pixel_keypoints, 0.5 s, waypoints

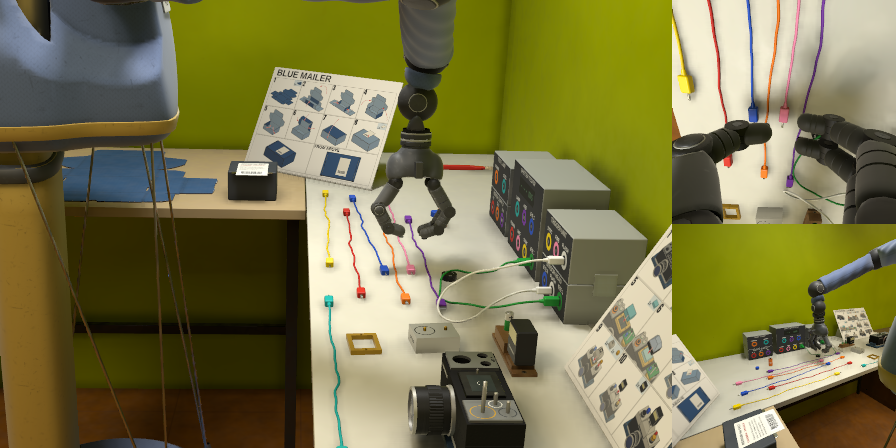R 150 23 1775, -3 98 21, 99 0 10, 26, tips 0 -25 159, 15 24 160, -15 24 160. Base. Camera 640, 3 -95 -31

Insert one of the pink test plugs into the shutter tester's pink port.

R579478509562564511584566511t500500500i500499500m500500500 B500500500
